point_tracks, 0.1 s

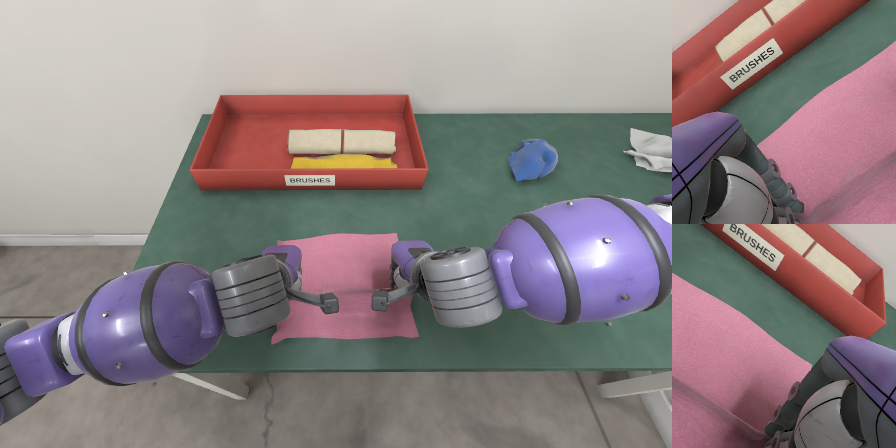R 113 110 527, 0 64 77, -4 -77 64, 0, tips 15 39 126, 22 52 126, 9 51 126, -12 47 122. L -76 117 525, 0 64 77, 3 77 -64, 0, tips 14 -40 125, 22 -51 126, 3 -50 126, -13 -47 122. Base. Head 0 54. Camera 549, 0 -59 -81
0: (410.7, 245.5, 0.435)
1: (398.6, 289.5, 0.521)
2: (396.6, 279.4, 0.533)
3: (0.015, 0.039, 0.126)
4: (0.022, 0.052, 0.126)
5: (0.009, 0.051, 0.126)
6: (-0.012, 0.047, 0.122)
10: (283.2, 250.2, 0.433)
11: (292.1, 293.5, 0.519)
12: (292.8, 283.3, 0.532)
13: (0.014, -0.040, 0.125)
14: (0.022, -0.051, 0.126)
15: (0.003, -0.050, 0.126)
16: (-0.013, -0.047, 0.122)
base: (0.000, 0.000, 0.000)
head: (0.001, 0.944)

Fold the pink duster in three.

0: (408.6, 226.1, 0.442)
1: (398.0, 276.3, 0.522)
2: (395.9, 267.0, 0.535)
3: (0.020, 0.082, 0.102)
4: (0.018, 0.027, 0.113)
5: (0.005, 0.038, 0.119)
6: (-0.012, 0.048, 0.122)
10: (282.4, 230.8, 0.440)
11: (291.1, 280.2, 0.520)
12: (291.7, 270.7, 0.534)
13: (0.021, -0.082, 0.102)
14: (0.018, -0.027, 0.114)
15: (0.005, -0.037, 0.119)
head: (-0.001, 0.944)
